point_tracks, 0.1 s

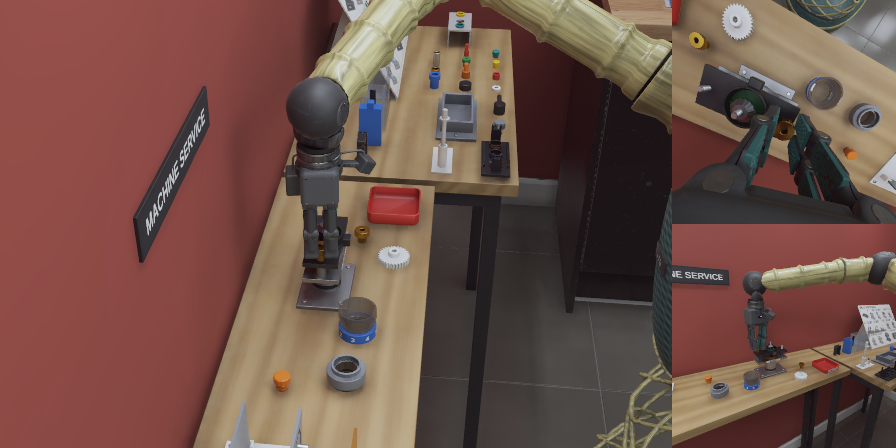R -23 26 1512, 1 82 58, 3 58 -82, 23. Camera 1002, -1 -83 -56
0: (318.1, 173.8, 1.443)
1: (319.5, 231.6, 1.530)
2: (320.1, 248.3, 1.494)

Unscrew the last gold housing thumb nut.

0: (317.5, 174.6, 1.441)
1: (326.4, 231.0, 1.531)
2: (311.0, 251.6, 1.487)
